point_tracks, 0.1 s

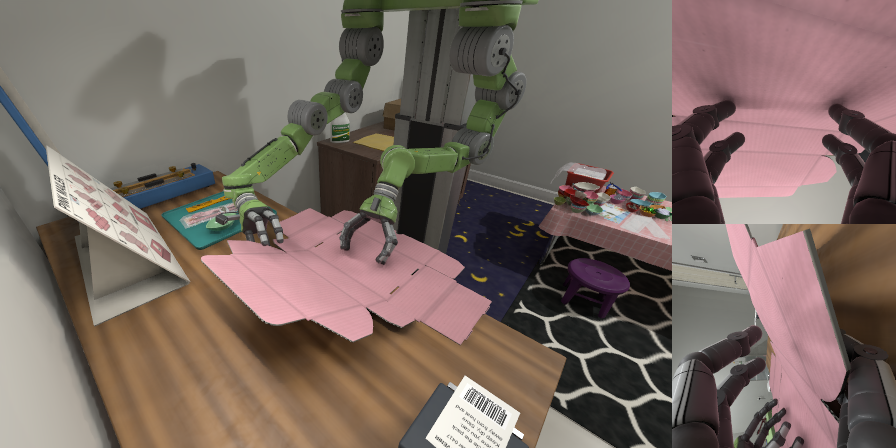R -154 57 708, 48 65 -59, -27 75 61, 40, tips 18 -28 147, 18 28 147, -18 29 147, -18 -28 147. L 71 71 778, -36 93 -9, 85 29 -44, 89, tips 17 50 146, 18 -54 146, -18 -49 147, -18 50 147. Base. Camera 1287, -1 -84 -54
0: (252.3, 214.5, 0.779)
1: (270.7, 238.1, 0.690)
2: (267.1, 256.1, 0.727)
3: (0.018, -0.028, 0.147)
4: (0.018, 0.028, 0.147)
5: (-0.018, 0.029, 0.147)
6: (-0.018, -0.028, 0.147)
10: (378.9, 207.5, 0.789)
11: (382.1, 258.1, 0.754)
12: (344.3, 244.1, 0.802)
13: (0.017, 0.050, 0.146)
14: (0.018, -0.054, 0.146)
15: (-0.018, -0.049, 0.147)
16: (-0.018, 0.050, 0.147)
base: (0.000, 0.000, 0.000)

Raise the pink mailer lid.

0: (255.5, 217.2, 0.792)
1: (273.9, 238.8, 0.701)
2: (269.3, 257.4, 0.735)
3: (0.018, -0.029, 0.147)
5: (-0.018, 0.020, 0.145)
10: (379.0, 212.5, 0.797)
11: (382.5, 262.8, 0.763)
12: (345.1, 248.9, 0.812)
13: (0.019, 0.049, 0.147)
14: (0.018, -0.055, 0.147)
15: (-0.018, -0.050, 0.147)
